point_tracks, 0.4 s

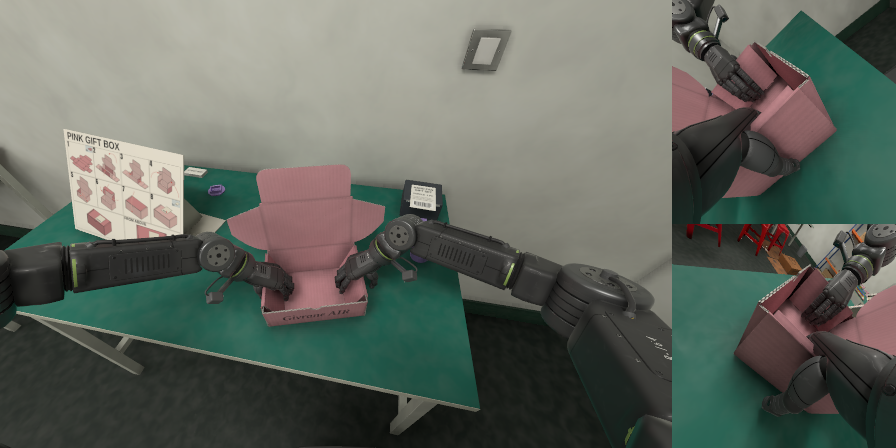R 58 157 659, 5 68 73, -99 12 -4, 65, tips 13 8 105, 18 85 105, 3 85 105, -10 84 102, -24 77 91. L -155 178 644, -6 68 73, -99 3 -12, 33, tips 13 -25 106, 18 -71 107, 4 -71 105, -10 -75 103, -23 -77 91. Base. Camera 603, 0 -70 -71
0: (358.8, 257.7, 0.572)
1: (374.9, 283.5, 0.661)
2: (341.5, 287.9, 0.658)
3: (0.013, 0.008, 0.105)
4: (0.018, 0.085, 0.105)
5: (0.003, 0.085, 0.105)
6: (-0.010, 0.084, 0.102)
7: (-0.024, 0.077, 0.091)
10: (265.3, 268.6, 0.556)
11: (260.5, 296.4, 0.641)
12: (282.7, 295.0, 0.647)
13: (0.013, -0.025, 0.106)
14: (0.018, -0.071, 0.107)
15: (0.004, -0.071, 0.105)
16: (-0.010, -0.075, 0.103)
17: (-0.023, -0.077, 0.091)
base: (0.000, 0.000, 0.000)

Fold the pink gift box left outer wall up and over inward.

0: (358.3, 260.1, 0.581)
1: (373.8, 286.2, 0.668)
2: (343.3, 290.5, 0.665)
3: (0.012, 0.015, 0.105)
5: (0.003, 0.086, 0.105)
10: (266.9, 270.0, 0.565)
11: (264.2, 298.9, 0.647)
12: (280.0, 297.7, 0.652)
13: (0.014, -0.040, 0.102)
14: (0.017, -0.058, 0.106)
15: (0.004, -0.066, 0.104)
16: (-0.010, -0.072, 0.102)
